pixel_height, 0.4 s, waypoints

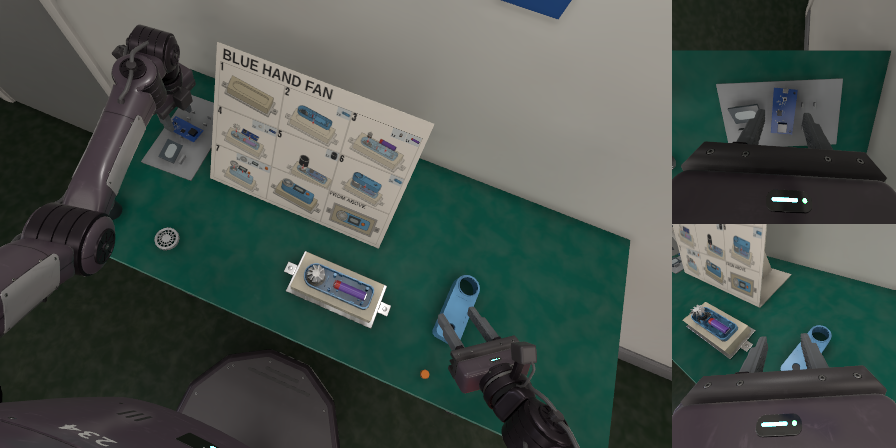R 260 658 96, -19 57 80, 97 0 22, 48. L -320 715 554, -14 99 8, 47 0 88, 54. Base. Camera 776, 6 92 38, 100 -6 0

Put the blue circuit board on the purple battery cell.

R458318118 L166114037510501518500 B500500500
